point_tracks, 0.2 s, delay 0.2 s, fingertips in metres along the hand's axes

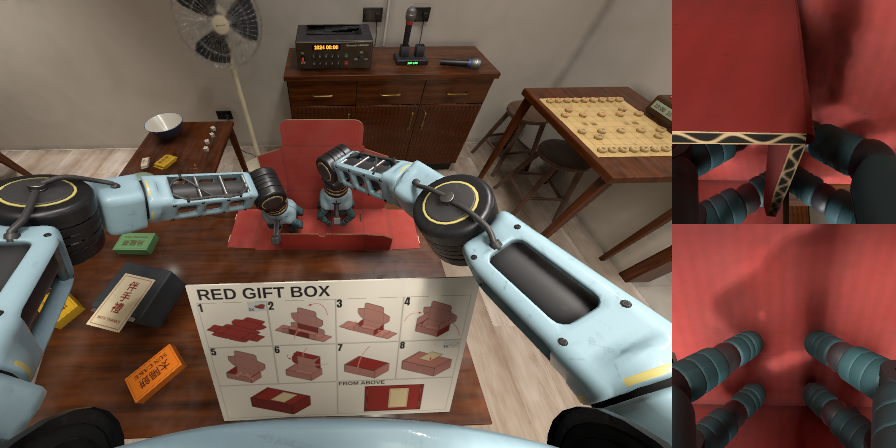R 0 -20 752, 0 50 87, -100 2 -2, 23, tips 19 -20 131, 19 20 131, -19 20 131, -19 -20 131. L -141 -4 739, 1 31 95, -100 0 1, 0, tips 18 0 127, 19 -12 127, -19 -5 121, -19 8 122. Base. Head 0 53. Camera 605, 0 -61 -79
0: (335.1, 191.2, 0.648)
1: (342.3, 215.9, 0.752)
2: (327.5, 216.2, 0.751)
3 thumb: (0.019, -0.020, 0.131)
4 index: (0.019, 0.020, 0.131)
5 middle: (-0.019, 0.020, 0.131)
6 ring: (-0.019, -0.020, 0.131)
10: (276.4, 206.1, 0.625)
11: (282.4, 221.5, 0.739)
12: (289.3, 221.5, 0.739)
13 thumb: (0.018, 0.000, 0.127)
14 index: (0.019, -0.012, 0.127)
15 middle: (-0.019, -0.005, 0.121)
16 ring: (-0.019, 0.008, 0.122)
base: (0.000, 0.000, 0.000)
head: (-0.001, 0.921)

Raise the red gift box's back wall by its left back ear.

0: (358.4, 187.4, 0.633)
1: (377.2, 212.3, 0.740)
2: (331.7, 217.2, 0.729)
3 thumb: (0.019, -0.073, 0.128)
4 index: (0.019, 0.073, 0.128)
5 middle: (-0.019, 0.066, 0.131)
6 ring: (-0.019, -0.066, 0.131)
10: (277.3, 208.7, 0.635)
11: (282.7, 223.4, 0.749)
12: (289.6, 223.4, 0.749)
13 thumb: (0.019, -0.016, 0.117)
14 index: (0.019, 0.010, 0.116)
15 middle: (-0.019, 0.004, 0.116)
16 ring: (-0.019, -0.003, 0.115)
head: (-0.002, 0.921)
